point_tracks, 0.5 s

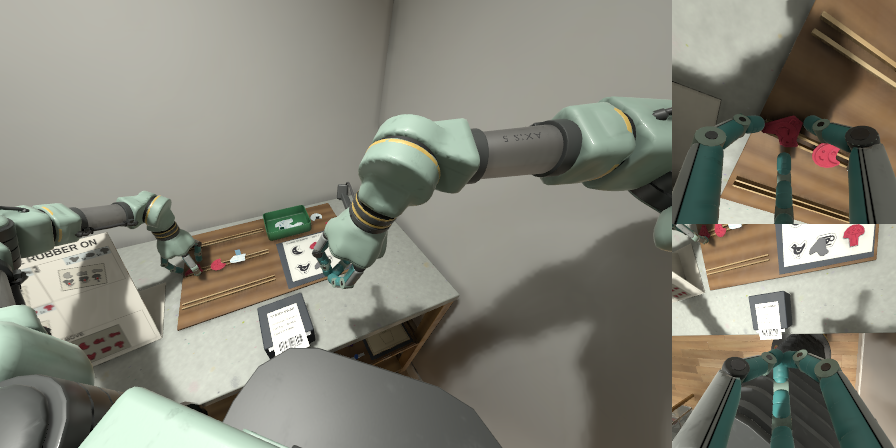R -3 87 405, -31 64 70, 92 40 5, 0, tips 0 -9 147, 4 3 146, -8 1 146. L -468 138 726, 0 74 67, 17 -66 73, 51, tips 0 34 147, 29 -17 147, -29 -17 147. Base. Camera 627, 0 -74 -67
0: (359.2, 230.1, 0.321)
1: (328.3, 269.1, 0.404)
2: (338.4, 273.4, 0.405)
3: (0.000, -0.009, 0.147)
4: (0.004, 0.003, 0.146)
5: (-0.008, 0.001, 0.146)
10: (172.7, 240.0, 0.645)
11: (197.5, 257.0, 0.752)
12: (183.3, 274.7, 0.700)
13: (0.000, 0.034, 0.147)
14: (0.029, -0.017, 0.147)
15: (-0.029, -0.017, 0.147)
base: (0.000, 0.000, 0.000)

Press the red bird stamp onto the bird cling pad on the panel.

0: (359.3, 230.1, 0.321)
1: (328.3, 269.1, 0.404)
2: (338.5, 273.4, 0.405)
3: (0.000, -0.005, 0.144)
4: (0.003, 0.000, 0.144)
5: (-0.003, 0.000, 0.144)
10: (173.3, 241.0, 0.647)
11: (197.0, 258.8, 0.751)
12: (184.7, 274.2, 0.705)
13: (0.000, 0.028, 0.147)
14: (0.026, -0.014, 0.147)
15: (-0.026, -0.015, 0.146)
